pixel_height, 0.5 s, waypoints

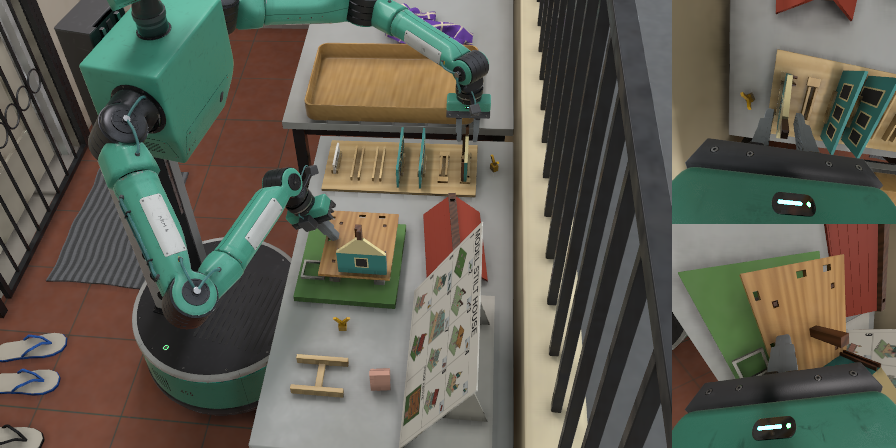R -132 1495 1338, 50 87 -2, 85 -49 -20, 0. L 226 1466 1634, -2 99 -11, -99 0 14, 30. Base. Camera 1595, -6 74 67, 100 8 0

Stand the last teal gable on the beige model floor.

R333235095501500500500 L466133135499500500470 B500500500
